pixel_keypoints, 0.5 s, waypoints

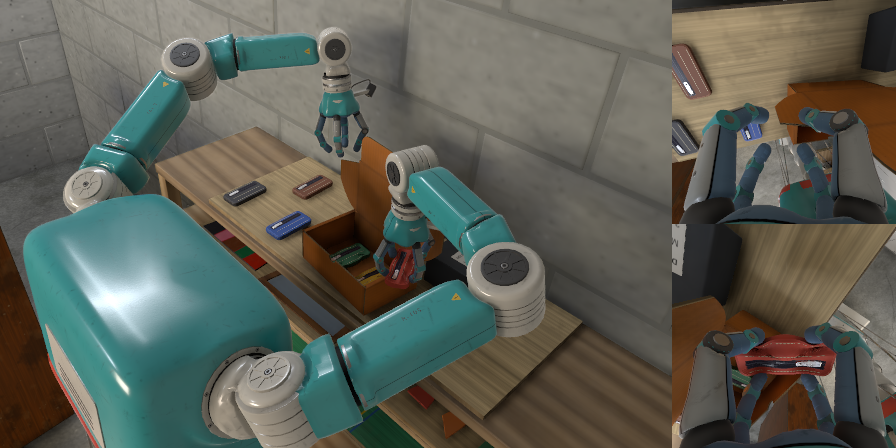R 125 76 1095, 0 78 63, -90 27 -33, 57, tips 0 -35 123, 36 0 123, 0 36 123, -36 0 123. L 15 -168 1275, 9 89 45, 98 0 -18, 45, tips 0 29 123, 29 0 123, 0 -29 123, -29 0 123. Base. Camera 853, 3 -80 -60

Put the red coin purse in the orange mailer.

R531438566548512550513512575t500502500i499500500m500498500r501500500 L501303500t500500500i500500500m500500500r500500500
